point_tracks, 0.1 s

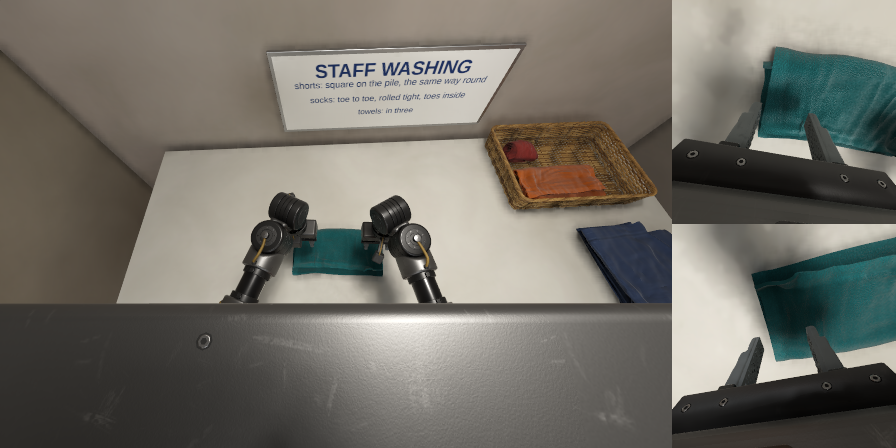R 125 67 793, -1 43 90, -100 -4 1, 55. L -107 58 798, 2 43 90, 100 3 -3, 55. Base. Head 0 63. Camera 818, 0 -45 -89
0: (382.5, 228.9, 0.684)
1: (387.9, 245.2, 0.793)
2: (363.6, 244.2, 0.793)
10: (294.2, 225.5, 0.689)
11: (312.6, 242.0, 0.796)
12: (288.4, 241.3, 0.799)
base: (0.000, 0.000, 0.000)
head: (0.000, 1.099)

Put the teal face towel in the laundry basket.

0: (379.7, 230.0, 0.705)
1: (385.3, 246.2, 0.813)
2: (361.6, 245.5, 0.813)
10: (297.1, 228.0, 0.708)
11: (314.4, 244.3, 0.815)
12: (290.7, 243.8, 0.817)
head: (-0.002, 1.098)
